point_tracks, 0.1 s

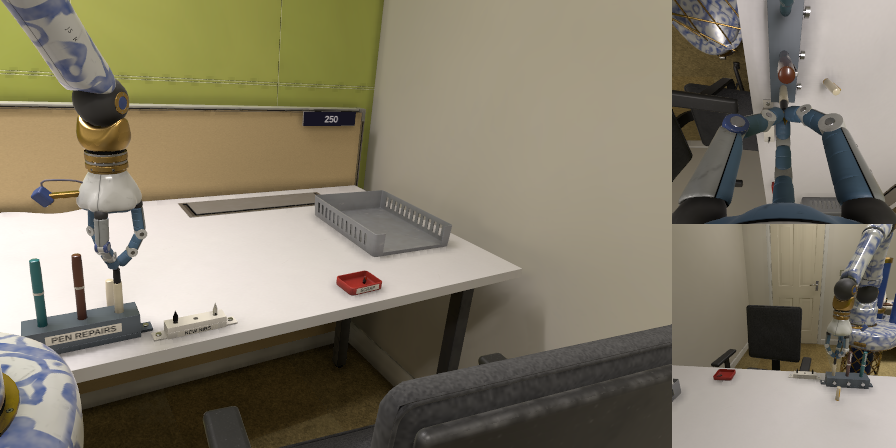R -358 56 801, -8 93 36, -4 -36 93, 2, tips 0 -9 146, 9 4 146, -8 3 146. Base. Camera 495, 9 -94 -34
0: (108.1, 186.5, 0.758)
1: (111.8, 260.2, 0.791)
2: (116.9, 254.3, 0.812)
3: (0.000, -0.009, 0.146)
4: (0.009, 0.004, 0.146)
5: (-0.008, 0.003, 0.146)
base: (0.000, 0.000, 0.000)

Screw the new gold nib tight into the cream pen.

0: (107.7, 186.6, 0.758)
1: (108.9, 259.4, 0.793)
2: (118.8, 255.0, 0.810)
3: (0.000, -0.002, 0.143)
4: (-0.001, 0.002, 0.141)
5: (0.002, -0.001, 0.140)
